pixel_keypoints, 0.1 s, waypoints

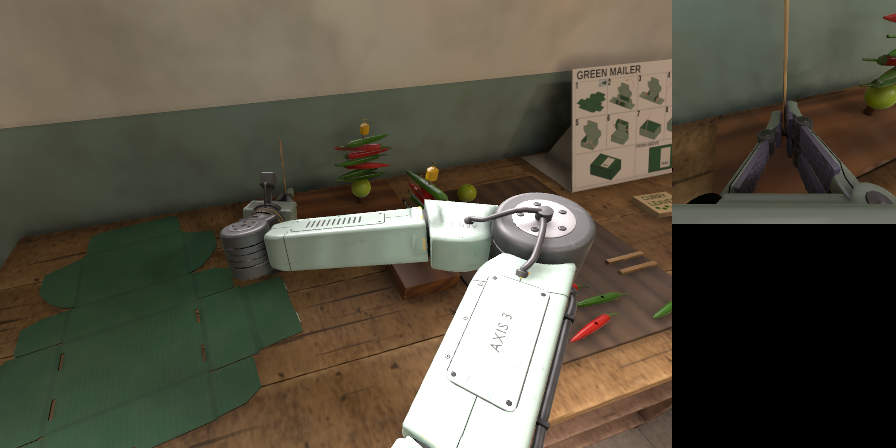R -107 -51 699, 7 -35 94, 100 4 -6, 4. Base. Camera 1357, 0 -76 -65

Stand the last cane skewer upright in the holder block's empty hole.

R435490499439462499459463499 B500499500
